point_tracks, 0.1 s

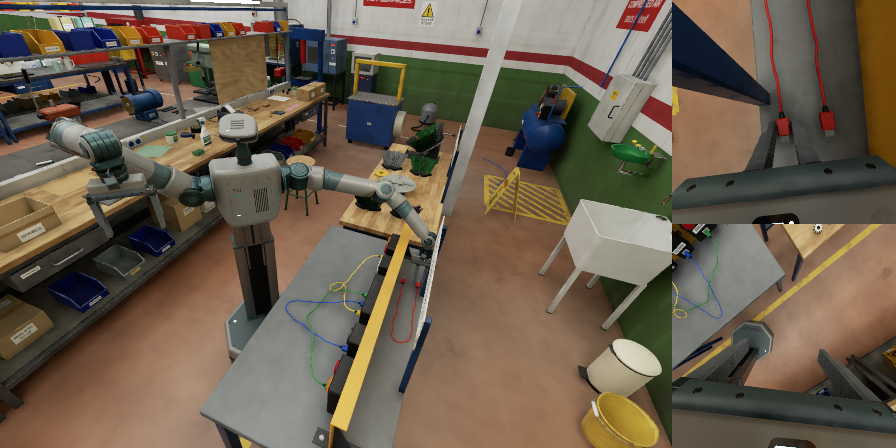R -604 12 911, -5 80 59, -92 19 -34, 128. L 442 318 1615, -12 92 36, -95 -21 24, 28. Base. Camera 1210, 5 -80 -59
0: (121.0, 192.7, 0.840)
1: (163.0, 222.2, 0.936)
2: (107.0, 231.8, 0.886)
10: (422.2, 262.7, 1.571)
11: (412.7, 281.1, 1.621)
12: (421.8, 283.4, 1.609)
base: (0.000, 0.000, 0.000)

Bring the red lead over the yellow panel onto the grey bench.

10: (422.2, 262.6, 1.571)
11: (415.4, 281.7, 1.617)
12: (419.1, 282.7, 1.612)
